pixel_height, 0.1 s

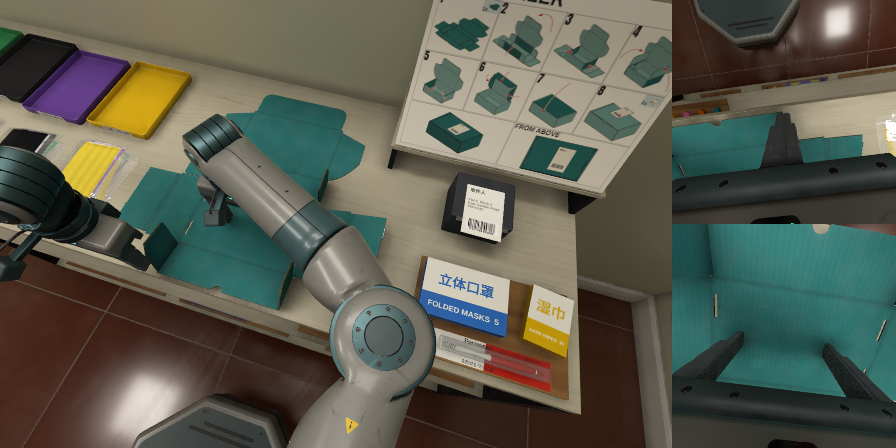R -168 614 299, 0 100 1, -96 0 28, 128. L -360 559 192, 0 100 0, -96 0 28, 0. Base. Camera 629, 0 90 44, 100 0 0

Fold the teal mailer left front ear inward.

R258228000499500500501 L144245085501500500500 B500500500
